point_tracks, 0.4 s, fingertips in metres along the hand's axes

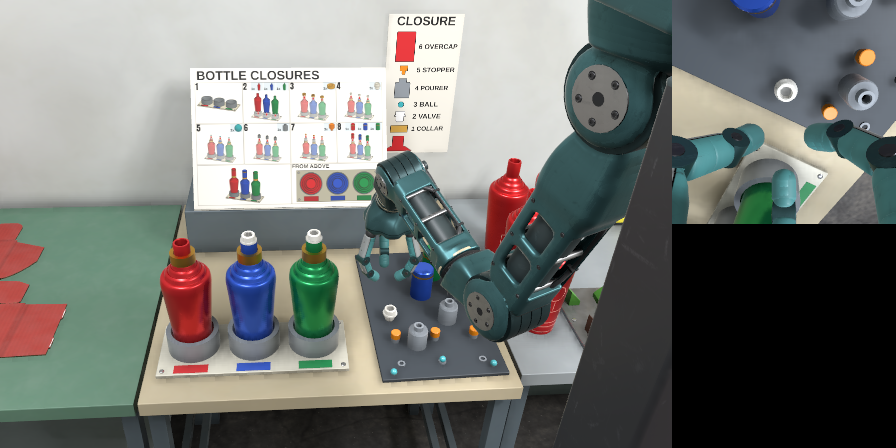R 92 83 1181, -2 85 53, 6 53 -84, 34, tips 0 -25 152, 22 13 152, -22 13 153. Base. Camera 839, 2 -84 -54
0: (389.4, 212.3, 1.117)
1: (383.3, 259.5, 1.204)
2: (386.9, 276.8, 1.159)
3 thumb: (0.000, -0.025, 0.152)
4 index: (0.022, 0.013, 0.152)
5 middle: (-0.022, 0.013, 0.153)
base: (0.000, 0.000, 0.000)

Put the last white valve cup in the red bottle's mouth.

0: (396.0, 226.8, 1.141)
1: (389.5, 271.5, 1.229)
2: (393.1, 289.2, 1.183)
3 thumb: (0.000, -0.026, 0.152)
4 index: (0.022, 0.012, 0.153)
